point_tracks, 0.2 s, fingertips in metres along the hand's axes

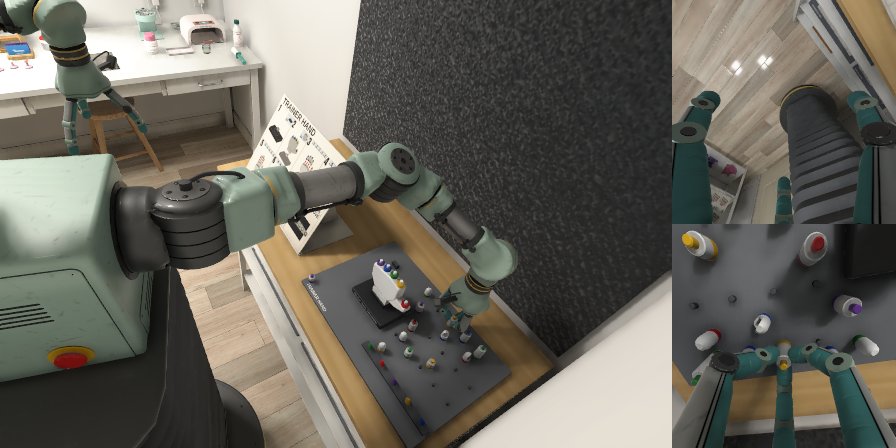R 294 235 903, -11 69 71, 14 -70 70, 10, tips 0 -14 145, 11 7 144, -11 7 144. L -517 -209 803, -11 69 71, 96 -12 26, 142, tips 0 82 147, 71 -41 147, -71 -41 147. Base. Camera 820, 11 -69 -71
0: (471.5, 290.5, 0.817)
1: (453.9, 323.1, 0.892)
2: (452.8, 312.2, 0.914)
3 thumb: (0.000, -0.014, 0.145)
4 index: (0.011, 0.007, 0.144)
5 middle: (-0.011, 0.007, 0.144)
10: (78.9, 74.7, 0.717)
11: (140.7, 126.3, 0.824)
12: (57.9, 130.2, 0.782)
13 thumb: (0.000, 0.082, 0.147)
14 index: (0.071, -0.041, 0.147)
15 middle: (-0.071, -0.041, 0.147)
base: (0.000, 0.000, 0.000)

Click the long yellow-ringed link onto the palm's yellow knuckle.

0: (473.6, 285.9, 0.805)
1: (455.9, 323.0, 0.873)
2: (454.0, 304.9, 0.908)
3 thumb: (0.000, 0.016, 0.124)
4 index: (-0.023, -0.014, 0.112)
5 middle: (0.024, -0.014, 0.111)
10: (79.0, 74.7, 0.717)
11: (140.9, 126.2, 0.824)
12: (58.2, 130.2, 0.782)
